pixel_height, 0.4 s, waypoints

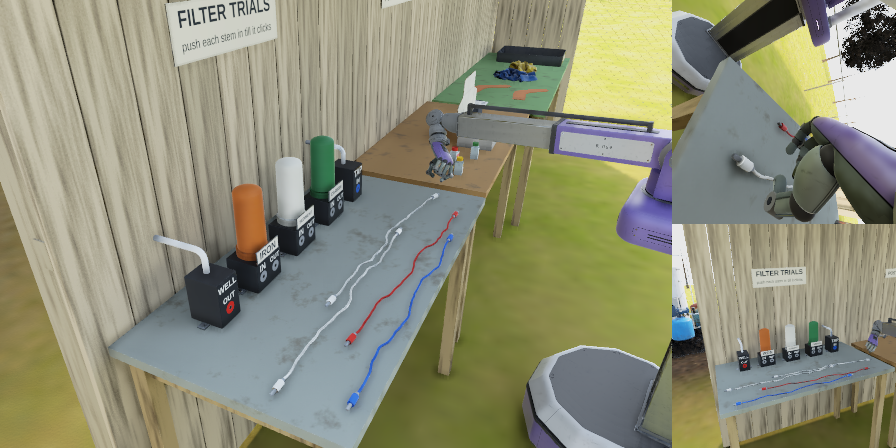R 358 763 1703, -42 87 -27, 54 0 -84, 15, tips 17 24 104, 17 72 105, 6 36 87, -9 31 78, -18 32 70. Base. Camera 837, 0 48 88, 100 1 0

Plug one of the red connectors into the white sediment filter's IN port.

R435179074500500500499t500500500i500499499m500500500r500500499l500500500 B502514500
